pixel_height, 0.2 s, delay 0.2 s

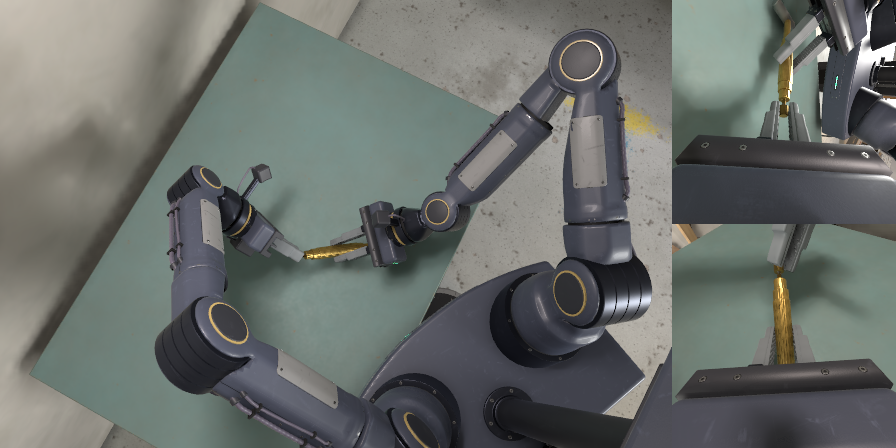R 8 1144 213, -80 56 -19, -23 0 97, 22. L -76 1099 201, 65 70 -30, 48 -68 -55, 12. Base. Camera 1212, 0 97 22, 100 0 0

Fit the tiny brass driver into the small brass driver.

R339249068500500500478 L297250109500499501489 B500500500
